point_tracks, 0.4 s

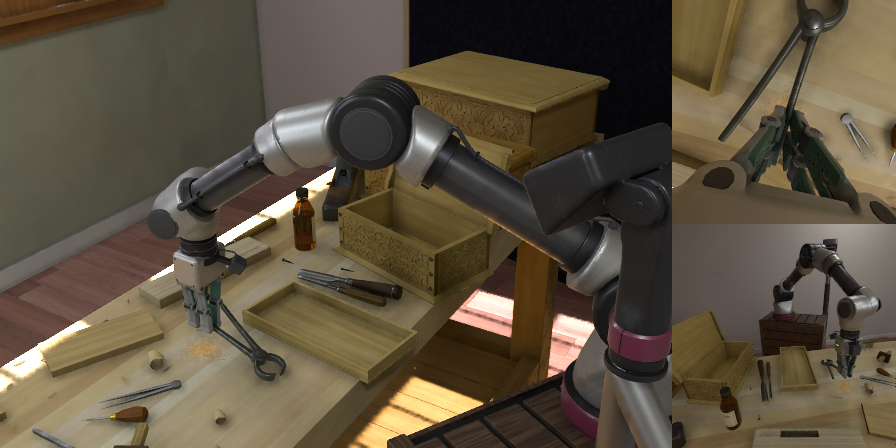R -239 170 1390, -2 88 47, -52 39 -76, 9. Camera 831, -4 -90 -44
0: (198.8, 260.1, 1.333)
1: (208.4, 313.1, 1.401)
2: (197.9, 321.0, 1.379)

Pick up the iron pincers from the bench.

0: (212.0, 254.2, 1.285)
1: (205.5, 306.4, 1.356)
2: (199.6, 312.2, 1.339)
